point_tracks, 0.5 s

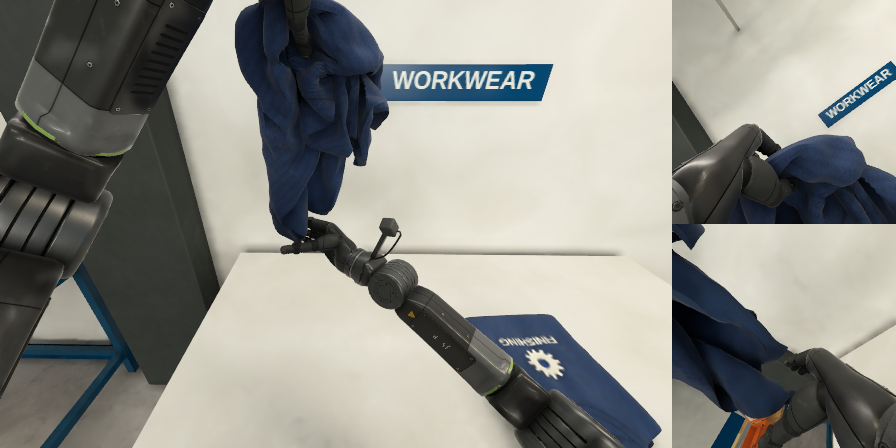R -90 19 560, -99 -11 -5, 1 -48 88, 96, tips 15 -12 123, 21 106 124, 4 106 125, -13 107 122, -28 104 102. L -41 -258 378, 8 27 96, -8 96 -26, 10, tips 17 -26 125, 22 -51 126, 7 -50 127, -13 -49 122, -27 -49 110. Base. Head 0 29. Camera 708, 0 -88 -48
0: (349.3, 238.9, 0.567)
1: (286.0, 248.6, 0.509)
2: (294.6, 219.0, 0.611)
3: (0.015, -0.012, 0.123)
4: (0.021, 0.106, 0.124)
5: (0.004, 0.106, 0.125)
6: (-0.013, 0.107, 0.122)
7: (-0.028, 0.104, 0.102)
10: (281.4, -83.4, 0.263)
11: (303.7, 42.3, 0.374)
12: (306.0, 25.4, 0.382)
13: (0.017, -0.026, 0.125)
14: (0.022, -0.051, 0.126)
15: (0.007, -0.050, 0.127)
16: (-0.013, -0.049, 0.122)
17: (-0.027, -0.049, 0.110)
base: (0.000, 0.000, 0.000)
head: (-0.001, 0.500)

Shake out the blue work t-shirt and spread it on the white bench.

0: (348.8, 238.8, 0.565)
1: (285.3, 248.5, 0.508)
2: (294.0, 218.9, 0.609)
10: (281.1, -83.9, 0.262)
11: (303.9, 39.3, 0.375)
12: (305.5, 27.6, 0.380)
13: (0.019, -0.062, 0.111)
14: (0.019, -0.032, 0.117)
15: (0.005, -0.039, 0.121)
16: (-0.012, -0.043, 0.120)
